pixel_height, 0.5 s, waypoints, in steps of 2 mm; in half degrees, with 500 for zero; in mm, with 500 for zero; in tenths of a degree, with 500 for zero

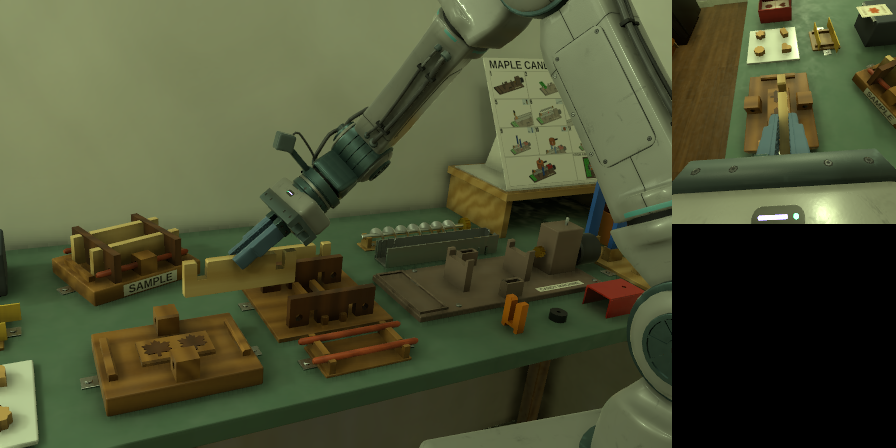R -102 366 796, -70 63 -34, -44 0 90, 11. Base. Camera 1377, 3 36 93, 100 -8 0

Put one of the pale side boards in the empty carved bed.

R183293495499500500489 B500500500
